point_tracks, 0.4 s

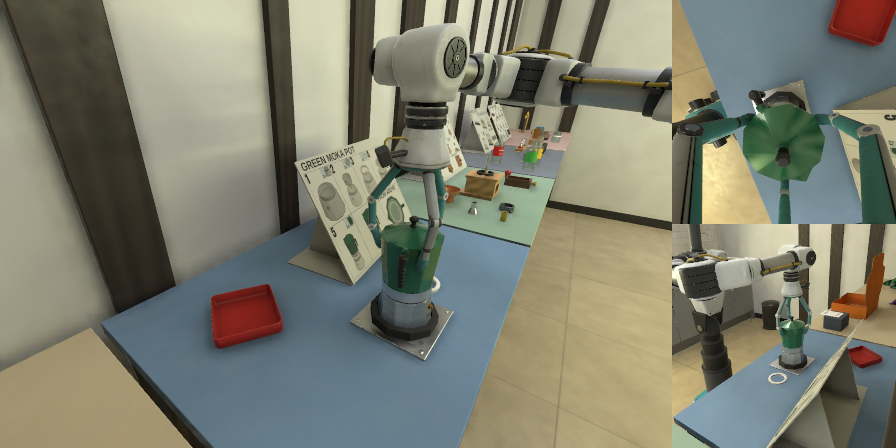R 129 41 538, 0 91 42, -12 -42 90, 93, tips 0 -54 199, 44 26 199, -46 28 199. Camera 419, 0 -91 -41
0: (417.1, 180.1, 0.488)
1: (421.3, 263.9, 0.487)
2: (399.2, 232.3, 0.589)
3: (0.000, -0.054, 0.199)
4: (0.044, 0.026, 0.199)
5: (-0.046, 0.028, 0.199)

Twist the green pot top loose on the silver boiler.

0: (418.2, 179.7, 0.486)
1: (439.6, 251.3, 0.521)
2: (382.4, 242.0, 0.551)
3: (0.000, -0.023, 0.194)
4: (0.008, 0.004, 0.191)
5: (-0.008, 0.001, 0.190)
